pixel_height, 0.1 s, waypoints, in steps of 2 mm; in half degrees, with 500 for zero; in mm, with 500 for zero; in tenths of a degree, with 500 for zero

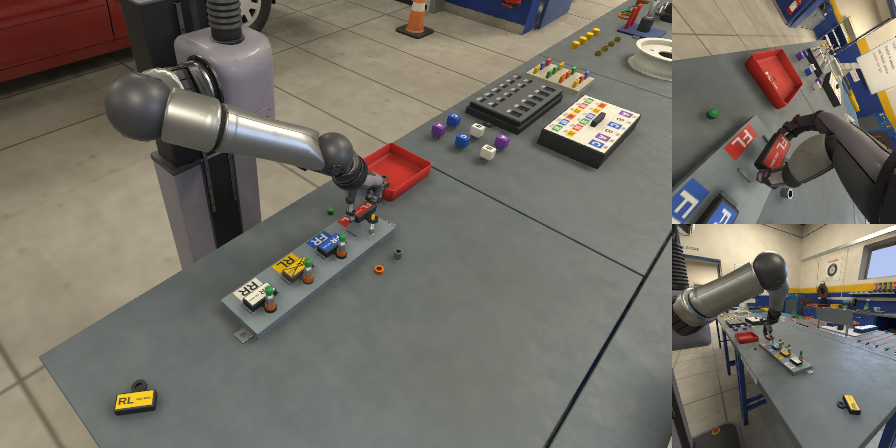R 81 607 710, 7 100 -6, 68 0 74, 52, tips 13 6 105, 20 70 105, 6 70 105, -9 36 47. Base. Camera 1524, 3 68 74, 100 -4 0

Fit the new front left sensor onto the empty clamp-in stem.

R361217446500500502486t500510500i500495500m500494499r500500501 B500500500
